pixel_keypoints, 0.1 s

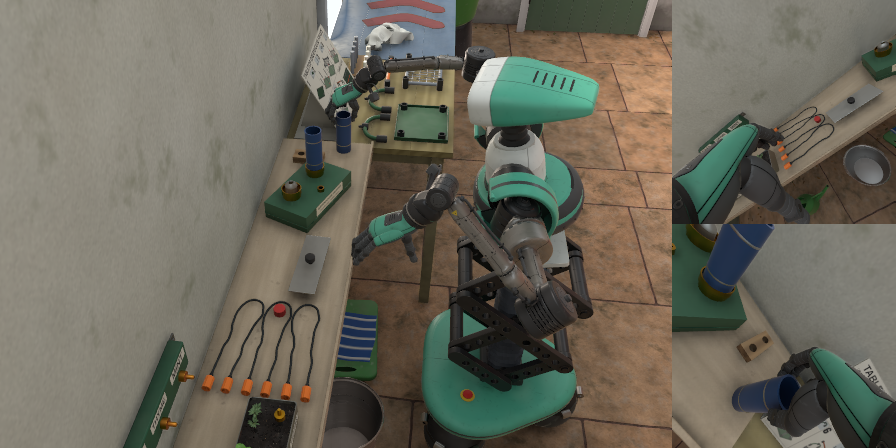R 24 -349 2189, 1 59 81, -100 8 -5, 43, tips 15 17 124, 24 74 125, 6 75 125, -9 40 58, -21 40 53. L 106 66 1401, 2 75 66, 99 8 -13, 96, tips 15 12 123, 21 -106 124, 4 -106 125, -13 -107 122, -28 -104 102. Base. Camera 1316, -2 -75 -66

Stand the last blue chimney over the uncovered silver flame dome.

R505301498513340498498341498t504542485i498478493m500478492r500501498l500501499 L550481500 B500500500
